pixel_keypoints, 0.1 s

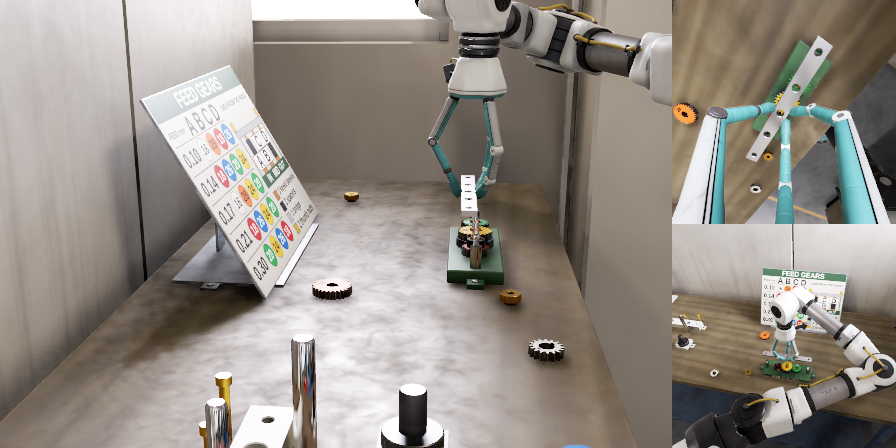R 210 -52 1306, 0 96 28, 99 3 -12, 20, tips 0 -21 199, 10 9 198, -11 9 198. Base. Camera 1324, -1 -96 -28

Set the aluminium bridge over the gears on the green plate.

R646343501635459501651460502t500512497i495490497m505493498 B500500500
